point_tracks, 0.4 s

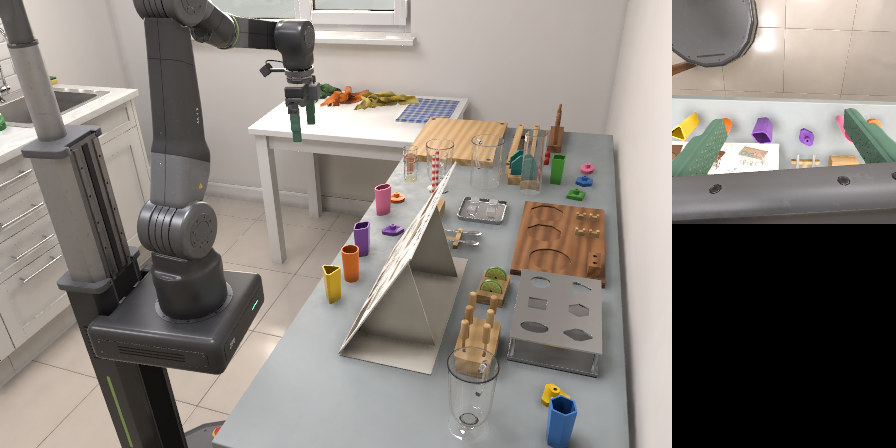R -79 -240 1469, 6 87 50, 24 -50 83, 110. Base. Camera 1685, -6 -86 -50
0: (299.1, 79.8, 1.409)
1: (295.6, 136.8, 1.414)
2: (310.6, 118.2, 1.523)
base: (0.000, 0.000, 0.000)

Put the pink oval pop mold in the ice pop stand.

0: (299.4, 79.9, 1.408)
1: (296.0, 137.0, 1.414)
2: (310.9, 118.2, 1.522)
base: (0.055, 0.040, -0.105)
